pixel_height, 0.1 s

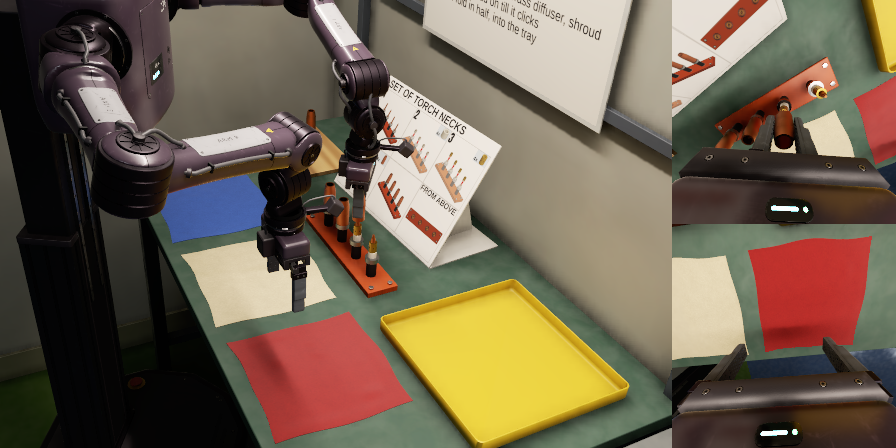R -61 810 1052, 0 100 0, 41 0 -91, 110. L 76 831 1348, 0 100 0, -18 0 -98, 27. Base. Camera 970, 2 54 84, 100 -3 0

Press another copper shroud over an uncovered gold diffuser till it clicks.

R284283161500500500500 L358207138500500500497 B500500500
